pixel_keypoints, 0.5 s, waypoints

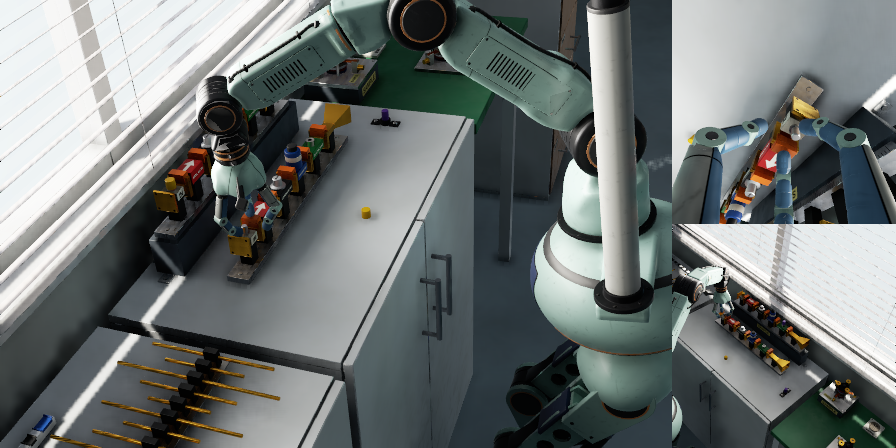R -152 -5 1580, 14 73 67, -93 -14 34, 41, tips 0 -29 146, 24 14 147, -24 13 144. Base. Camera 1002, -9 -81 -58

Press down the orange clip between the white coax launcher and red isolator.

R399410494432491494397484496t500500500i506503501m496505508 B500499500
